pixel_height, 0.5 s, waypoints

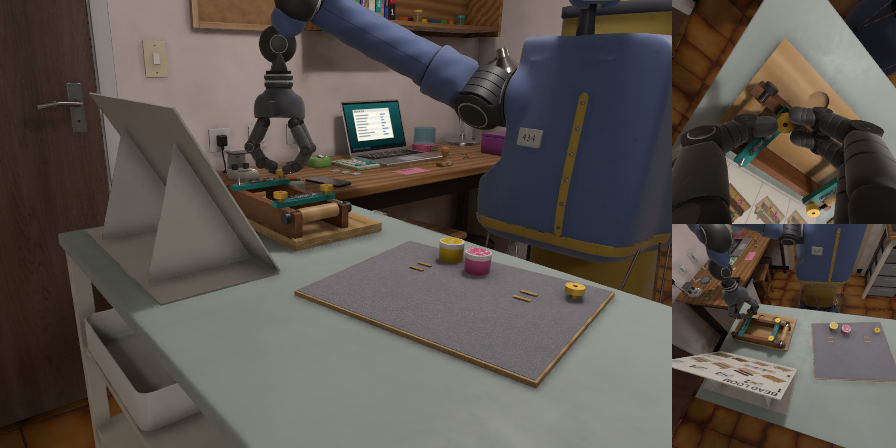R -120 227 1148, 0 100 0, 97 0 -25, 13, tips 0 -19 159, 15 15 161, -15 19 160. Base. Camera 319, 0 29 96, 100 0 0

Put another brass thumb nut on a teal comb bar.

R280170092499609500487t500505498i500497498m500492495 B500500500
